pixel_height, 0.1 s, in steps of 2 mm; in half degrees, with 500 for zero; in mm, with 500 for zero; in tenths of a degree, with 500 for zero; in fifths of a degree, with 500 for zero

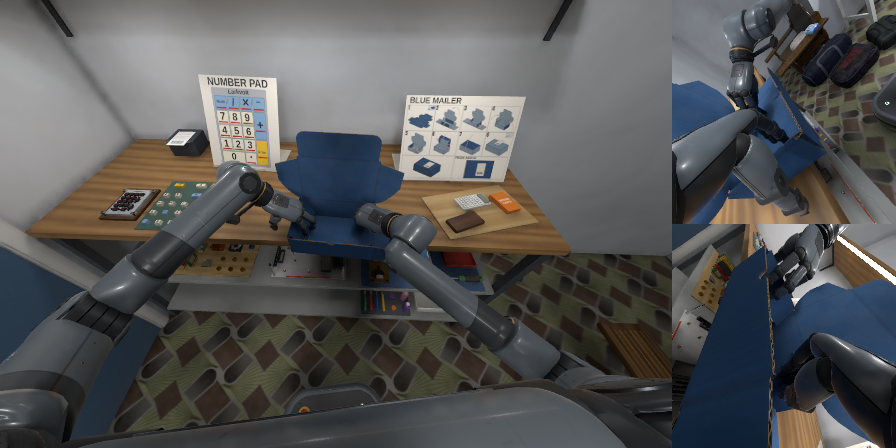R 91 530 457, 5 83 56, -82 -28 50, 0, tips 11 39 121, 24 51 124, 6 53 126, -14 43 56. L -128 514 425, -1 98 18, -100 -2 8, 83, tips 16 8 122, 27 -83 128, 6 -100 126, -13 -40 66. Base. Head -6 49. Camera 1433, 0 76 65, 100 0 0

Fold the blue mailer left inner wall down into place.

R364226444497500500500t508524489i499485493m500482490r500500500 L292226459499500501498t500500500i500504499m500500500r500500500 B500500500 E499500
